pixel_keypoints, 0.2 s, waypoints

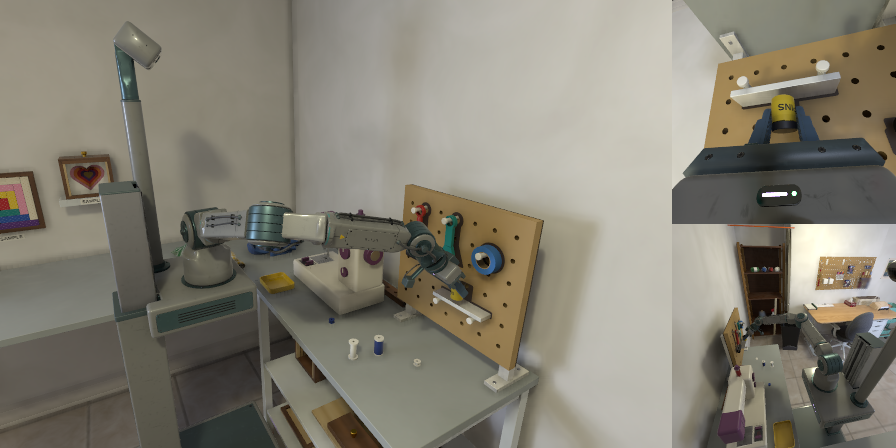R 330 176 1021, 60 63 50, -41 -30 86, 33. Base. Camera 722, 1 -95 -31

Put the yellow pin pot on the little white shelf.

R599557502625601505614590497 B500500500
